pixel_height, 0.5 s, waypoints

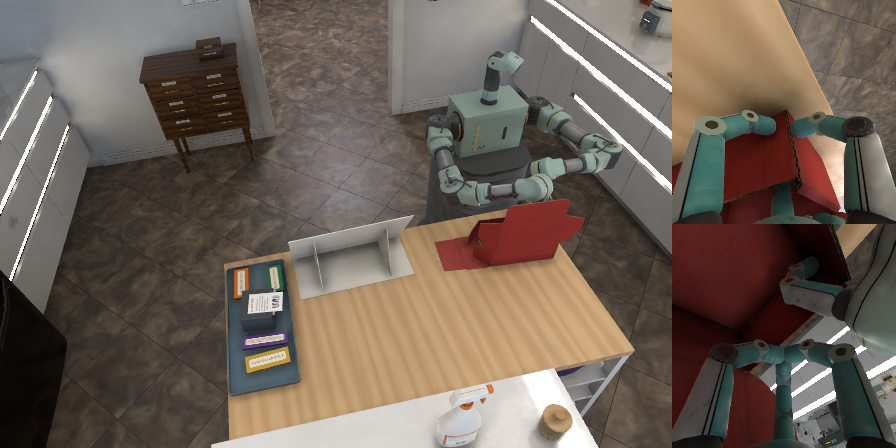R 676 1275 1148, 44 90 4, 84 -42 33, 0, tips 0 -8 133, 7 4 133, -6 3 134. L 658 1347 1230, 3 97 -23, 99 0 12, 12, tips 0 17 131, 17 -9 133, -2 -5 129. Base. Camera 1370, -6 72 69, 100 8 0

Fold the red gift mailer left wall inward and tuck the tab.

R549232072500499500501t500509494i488493490m512493490 L534225019500500500488t500493496i495501498m500508500
